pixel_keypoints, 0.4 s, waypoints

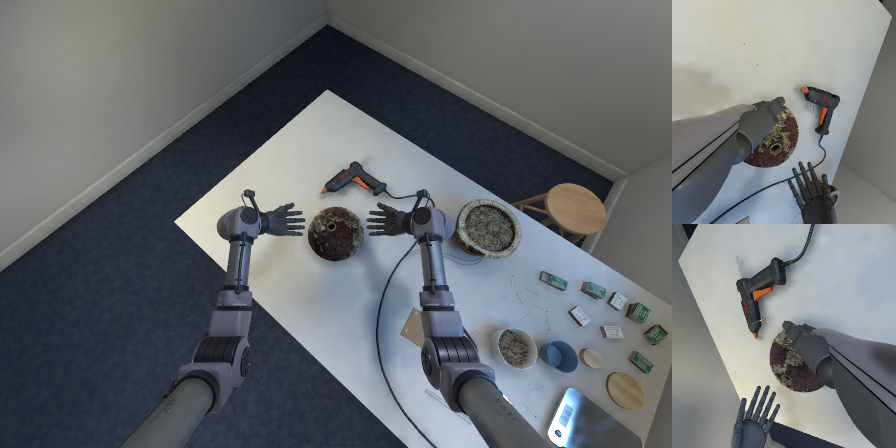R 87 -34 825, -98 -16 11, 10 7 99, 29, tips 55 104 75, 30 143 97, 5 153 102, -20 145 98, -44 120 88. L -88 -34 825, 98 -16 11, 10 -8 -99, 29, tips 55 -104 74, 30 -143 97, 5 -153 102, -20 -144 97, -44 -120 88. Base. Head 0 68. Camera 1697, 0 -37 -93

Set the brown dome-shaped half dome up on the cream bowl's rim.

R566506567529497573529498559t500501500i500500500m500499500r500499500l500501498 L433506566469497573469498559t500500500i500500500m500500500r500500500l499498498 B500500500 E496500
